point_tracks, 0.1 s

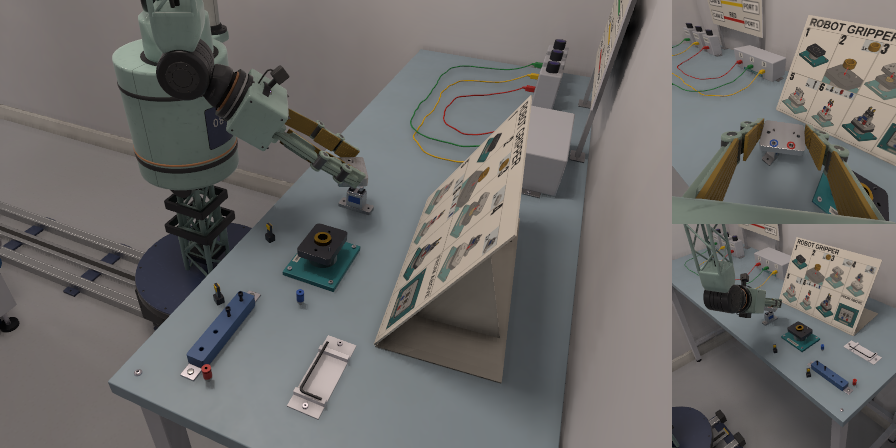R 24 -119 987, 80 42 42, 9 62 -78, 79. Camera 629, 2 -79 -61
0: (295.5, 131.3, 0.937)
1: (344.7, 148.9, 1.026)
2: (350.3, 175.8, 0.949)

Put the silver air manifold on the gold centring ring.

0: (285.0, 137.9, 0.905)
1: (340.9, 162.0, 0.978)
2: (336.9, 188.1, 0.907)
